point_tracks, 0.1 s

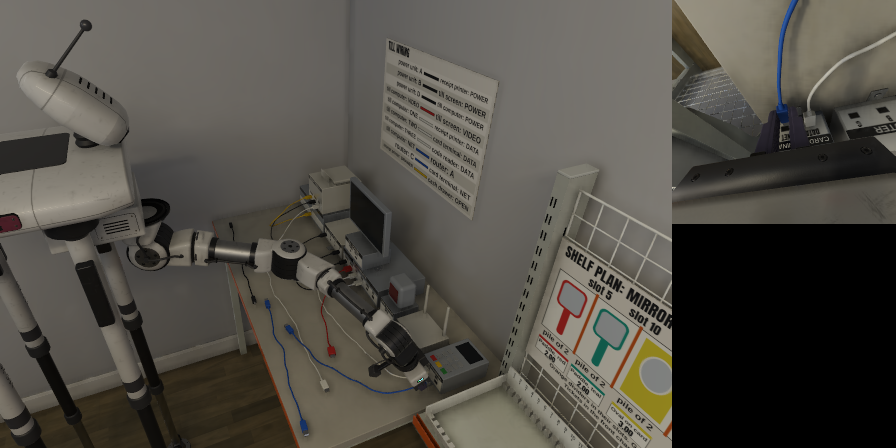R 222 419 1211, 39 67 63, -39 -50 77, 14. Base. Camera 1850, 0 -84 -55
0: (405.8, 359.4, 1.136)
1: (422.3, 386.4, 1.198)
2: (415.5, 376.6, 1.224)
base: (0.000, 0.000, 0.000)

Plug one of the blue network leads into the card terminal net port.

0: (407.3, 360.9, 1.133)
1: (422.6, 385.1, 1.202)
2: (418.4, 379.3, 1.217)
